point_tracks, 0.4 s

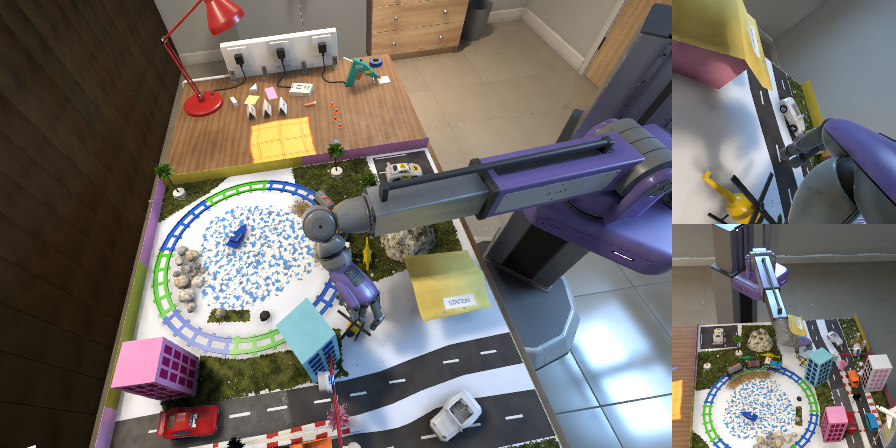R 50 196 733, -6 79 61, 79 41 -46, 75, tips 15 2 122, 24 93 122, 6 93 123, -8 32 78, -18 32 71. Camera 804, -6 -57 -82
0: (363.6, 273.2, 0.660)
1: (340.4, 299.5, 0.754)
2: (375.4, 322.3, 0.711)
3: (0.015, 0.002, 0.122)
4: (0.024, 0.093, 0.122)
5: (0.006, 0.093, 0.123)
6: (-0.008, 0.032, 0.078)
7: (-0.018, 0.032, 0.071)

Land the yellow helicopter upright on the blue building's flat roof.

0: (358.6, 270.4, 0.676)
1: (334.1, 295.9, 0.769)
2: (370.8, 314.8, 0.738)
4: (0.024, 0.092, 0.122)
6: (-0.009, 0.032, 0.077)
